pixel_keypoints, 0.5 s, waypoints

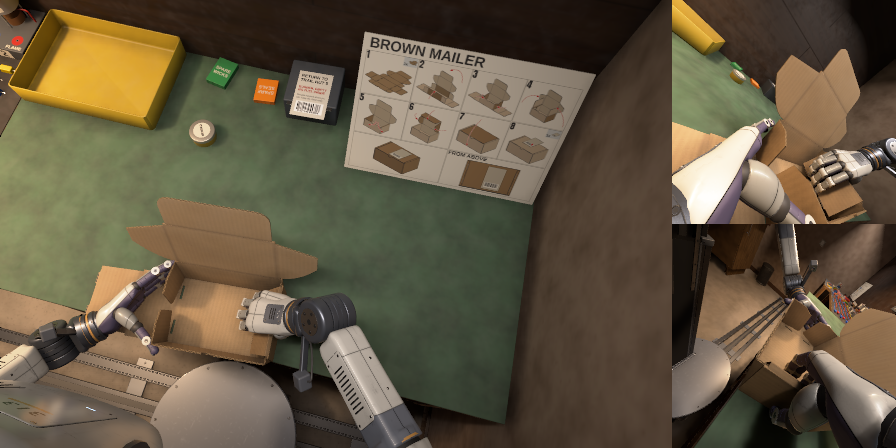R -127 203 949, -4 32 95, -98 -19 2, 42, tips 15 27 125, 21 84 123, 5 84 125, -16 84 119, -28 85 109. L -315 165 936, 98 21 3, -19 93 -31, 96, tips 30 32 113, 26 -139 102, 4 -145 109, -16 -138 104, -31 -126 82. Base. Camera 1871, 1 -33 -94

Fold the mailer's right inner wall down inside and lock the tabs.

R428641501444656501422650500t503514497i500498501m500494501r500500500l500500500 L278607509330670504347583506t480497501i500500500m500500500r500500500l495498496 B500501500
